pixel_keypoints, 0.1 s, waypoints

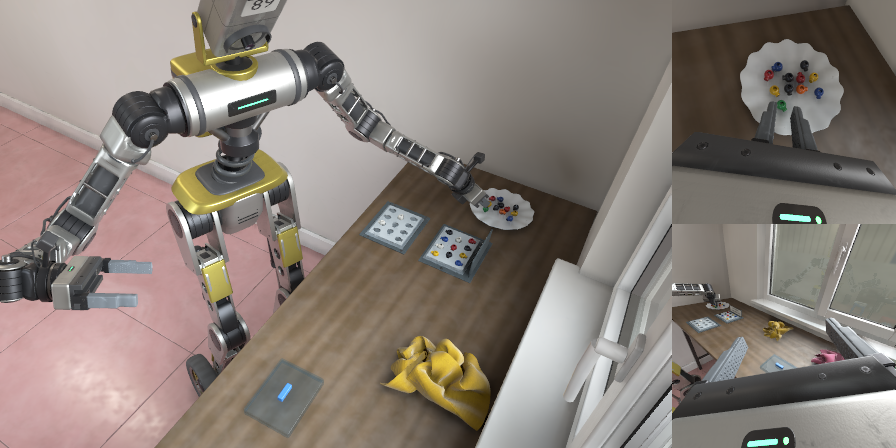R -340 101 952, 99 3 13, 11 36 -93, 110. L 431 -70 1636, 60 33 72, 44 62 -65, 21. Base. Camera 1821, 4 -74 -67

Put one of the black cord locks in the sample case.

R229584500 L648437509669469507661456508 B500500500
